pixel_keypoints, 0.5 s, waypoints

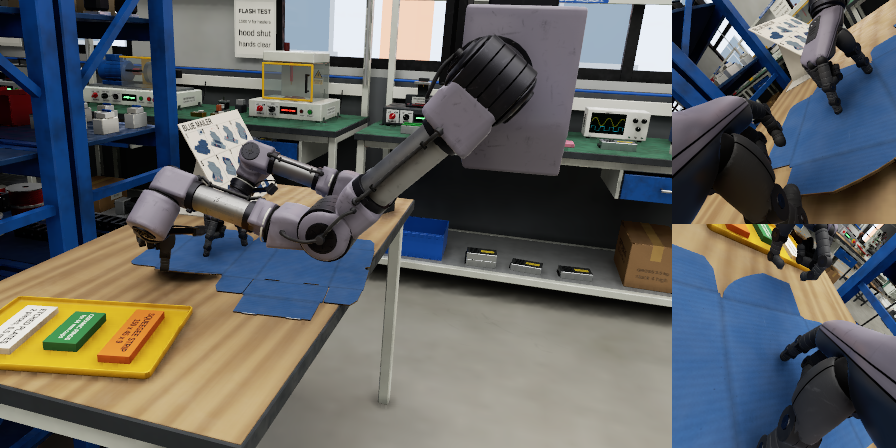R -275 54 1384, -6 95 30, -75 16 -64, 69, tips 15 -12 123, 25 100 126, 5 44 74, -11 40 67, -27 38 59. L -366 71 1206, -15 77 62, 25 63 -73, 27, tips 17 -18 108, 24 -76 109, 5 -44 74, -11 -40 66, -27 -38 59. Base. Camera 498, 4 -95 -30

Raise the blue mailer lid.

R389468501403533498377543505t502505500i499491502m500500501r500500501l500500500 L326495497328573496328548500t499501500i500500500m500500500r500500500l500500500 B500500500
